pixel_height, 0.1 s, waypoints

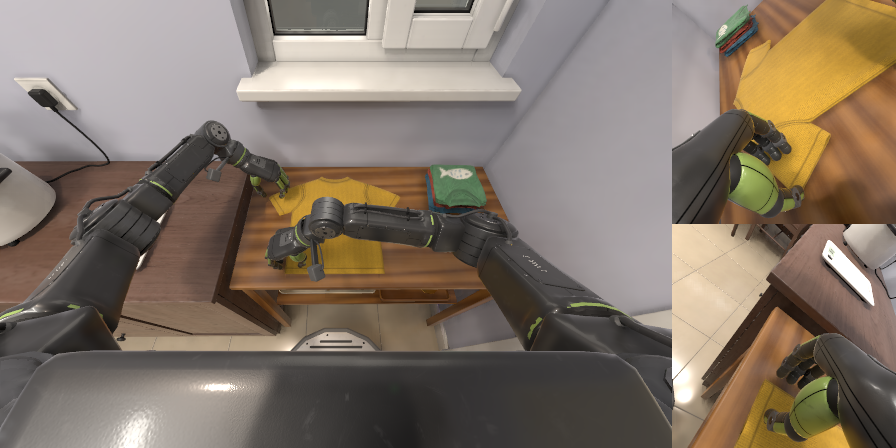R -120 563 233, 1 100 1, -100 1 0, 38, tips 15 21 125, 21 73 126, 4 73 125, -12 74 122, -28 75 109. L -198 558 467, 0 100 0, -100 0 -1, 38, tips 15 -20 125, 21 -73 126, 4 -73 125, -12 -74 122, -28 -75 109. Base. Head 0 57. Camera 595, 0 84 54, 100 0 0

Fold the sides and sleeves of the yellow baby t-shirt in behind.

R289264029501499500497t500501500i500497500m500497500r500497500l500498500 L272193034500499500497t500499500i500503500m500503500r500503500l500502500 B500500500
